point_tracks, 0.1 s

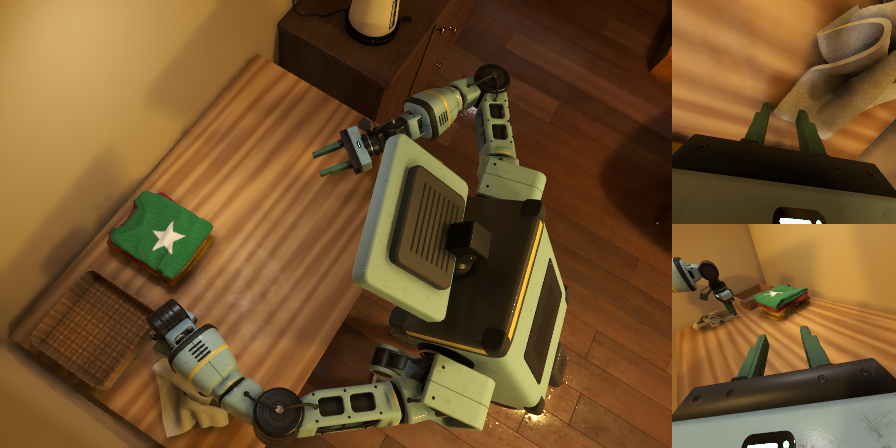R -39 -156 1391, -93 36 -1, -34 -89 32, 45. L -384 297 1333, -14 44 89, -40 79 -46, 36. Base. Camera 1412, 10 -37 -92
0: (363.3, 145.9, 1.392)
1: (324.1, 173.3, 1.381)
2: (315.7, 151.9, 1.402)
10: (173.2, 330.4, 1.226)
11: (173.3, 353.7, 1.320)
12: (185.4, 333.4, 1.345)
base: (0.000, 0.000, 0.000)

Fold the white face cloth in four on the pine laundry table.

0: (363.3, 145.9, 1.392)
1: (324.0, 173.3, 1.381)
2: (315.7, 151.9, 1.402)
10: (174.4, 331.6, 1.239)
11: (174.3, 354.5, 1.333)
12: (186.3, 334.4, 1.358)
